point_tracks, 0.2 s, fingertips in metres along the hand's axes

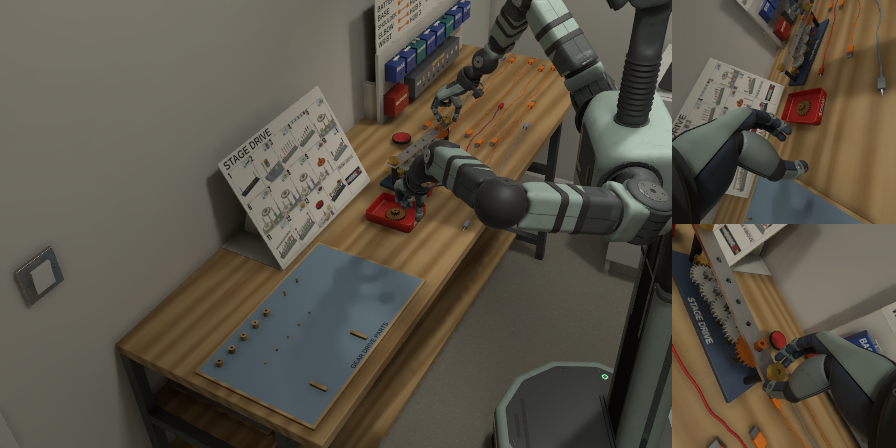R 314 -301 2143, 7 79 61, -95 -14 28, 29, tips 13 19 105, 20 60 105, 6 60 105, -9 34 55. L 177 -32 1751, 6 78 62, 37 56 -74, 40, tips 13 -13 105, 20 -65 105, 6 -66 106, -9 -34 55. Base. Camera 1203, -7 -79 -62
0: (446.8, 78.3, 2.069)
1: (454.4, 117.4, 2.136)
2: (437.4, 115.7, 2.150)
3 thumb: (0.013, 0.019, 0.105)
4 index: (0.020, 0.060, 0.105)
5 middle: (0.006, 0.060, 0.105)
6 ring: (-0.009, 0.034, 0.055)
10: (411.2, 166.3, 1.677)
11: (417.2, 216.5, 1.729)
12: (405.6, 202.4, 1.774)
13 thumb: (0.013, -0.013, 0.105)
14 index: (0.020, -0.065, 0.105)
15 middle: (0.006, -0.066, 0.106)
16 ring: (-0.009, -0.034, 0.055)
base: (0.000, 0.000, 0.000)

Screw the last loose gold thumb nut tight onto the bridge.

0: (446.5, 78.3, 2.069)
1: (454.0, 115.4, 2.145)
2: (437.3, 117.8, 2.141)
3 thumb: (0.012, 0.019, 0.105)
4 index: (0.020, 0.059, 0.105)
5 middle: (0.005, 0.060, 0.105)
6 ring: (-0.008, 0.034, 0.055)
10: (411.1, 166.4, 1.677)
11: (417.1, 216.6, 1.729)
12: (405.4, 202.5, 1.774)
13 thumb: (0.013, -0.012, 0.105)
14 index: (0.020, -0.066, 0.105)
